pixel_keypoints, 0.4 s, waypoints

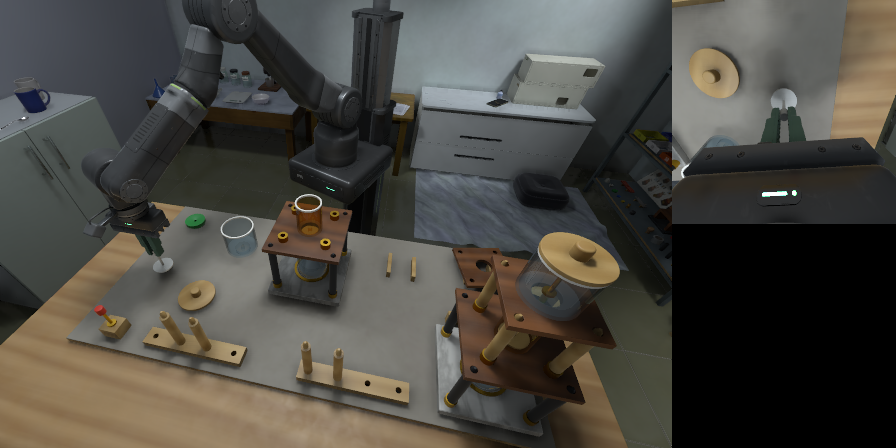R -440 63 746, -2 74 67, -98 -15 14, 11. Base. Camera 655, 2 -74 -67

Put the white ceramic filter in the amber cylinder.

R338433413361501424353498422 B500500500
